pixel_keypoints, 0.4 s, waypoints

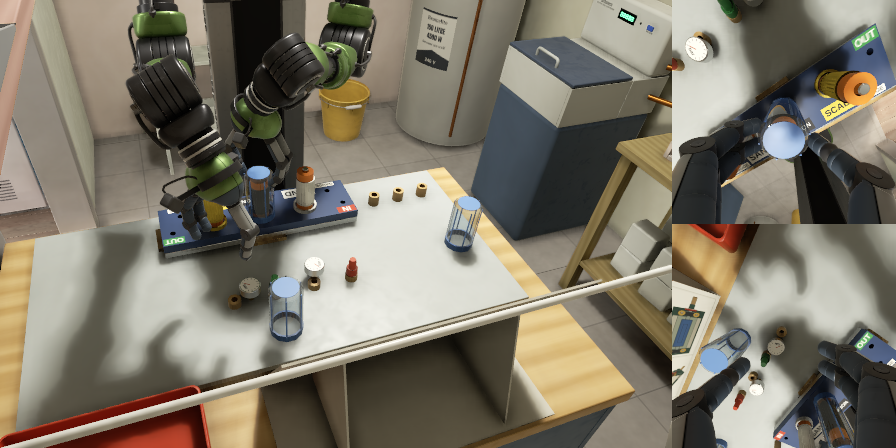R -175 23 802, -5 75 66, -83 -39 39, 73, tips 0 -46 145, 12 45 147, -12 45 147. L -144 -95 970, -5 75 66, -94 -25 22, 47, tips 0 33 145, 12 -31 146, -12 -30 146. Base. Camera 722, 5 -75 -66

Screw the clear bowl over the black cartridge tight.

R402444488435553494381521486t500500500i500500500m500500500 L419336498405415500440430497t500503500i500498500m500498500 B500500500
